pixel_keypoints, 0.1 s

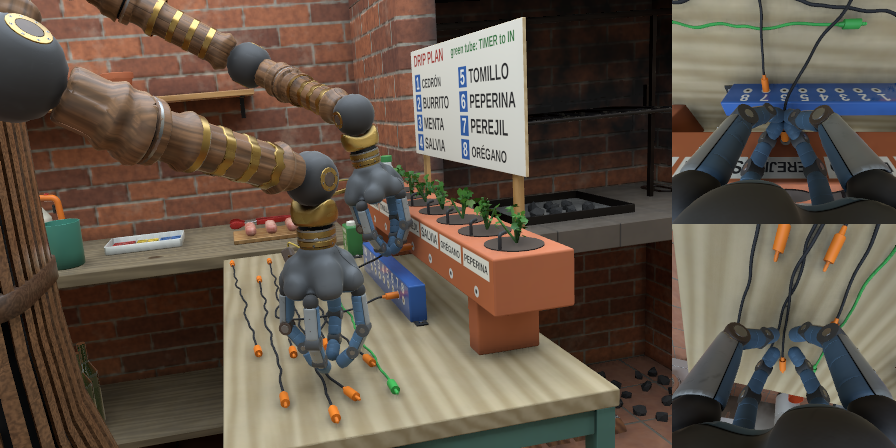R -13 208 950, 9 98 20, 96 -3 -27, 26, tips 0 -22 179, 23 0 179, 0 23 179, -23 0 179. L 112 48 1256, 27 94 23, -79 9 60, 2, tips 0 11 178, 12 1 177, 2 -11 176, -10 2 176. Base. Camera 434, -9 -98 -20

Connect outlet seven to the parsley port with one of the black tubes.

R484586500479694499504695501i500500500m500501500r500500500 L541452502555532501561530504t500476483i467499475m498531476r532498476 B500500500
